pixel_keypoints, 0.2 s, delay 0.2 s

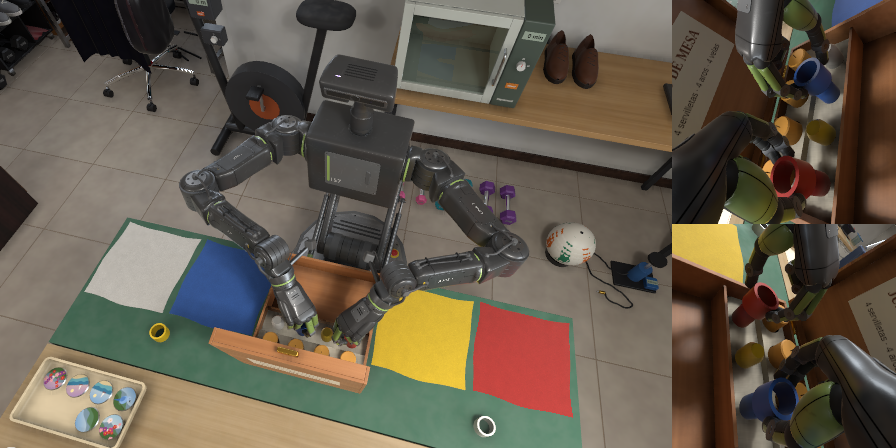R -89 251 1033, -10 65 75, 64 62 -45, 37, tips 15 20 124, 24 72 125, 6 72 125, -10 42 56, -22 42 51. L 41 277 1014, 2 67 74, 91 -33 27, 37, tips 15 -19 124, 24 -71 125, 6 -72 125, -10 -43 56, -22 -41 51. Base. Camera 1864, 1 -54 -84

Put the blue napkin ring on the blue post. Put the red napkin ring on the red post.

R465613507460638505469656511t501514497i499492499m500493498r500500500l501499501 L515629512522659509508669513t501489498i500504500m500505499r500501500l501500501 B500500500
